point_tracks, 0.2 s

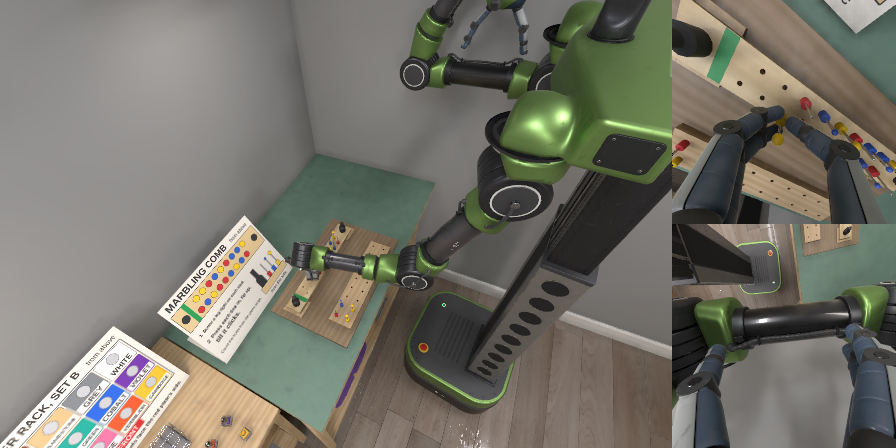R 422 -479 849, 10 65 76, -83 -37 42, 126, tips 0 -75 146, 12 74 147, -12 74 147. L -84 190 1210, 10 65 75, -4 -75 66, 1, tips 0 10 145, 12 -8 147, -12 -8 147. Base. Camera 1898, -9 -65 -76
0: (507.3, -10.2, 0.758)
1: (522.7, 47.5, 0.818)
2: (465.8, 40.3, 0.879)
3: (0.000, -0.075, 0.146)
4: (0.012, 0.074, 0.147)
5: (-0.012, 0.074, 0.147)
10: (307.8, 254.6, 1.119)
11: (313.0, 270.5, 1.217)
12: (313.0, 275.2, 1.203)
13: (0.000, 0.010, 0.145)
14: (0.012, -0.008, 0.147)
15: (-0.012, -0.008, 0.147)
base: (0.000, 0.000, 0.000)

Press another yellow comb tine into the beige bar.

10: (308.2, 255.4, 1.123)
11: (313.2, 271.2, 1.220)
12: (313.2, 275.7, 1.207)
13: (0.000, 0.006, 0.143)
14: (0.012, -0.003, 0.145)
15: (-0.012, -0.005, 0.146)
